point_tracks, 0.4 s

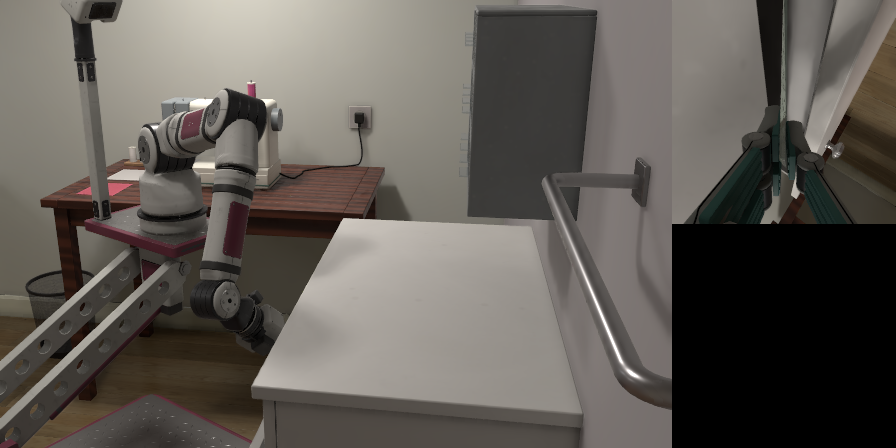R -76 258 1439, 56 50 66, -81 50 30, 2. Camera 1375, -1 -95 -31
0: (259.1, 327.6, 1.360)
1: (301.4, 349.5, 1.435)
2: (292.5, 354.5, 1.442)

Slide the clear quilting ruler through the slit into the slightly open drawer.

0: (259.6, 327.8, 1.360)
1: (304.9, 348.1, 1.433)
2: (290.1, 356.5, 1.445)
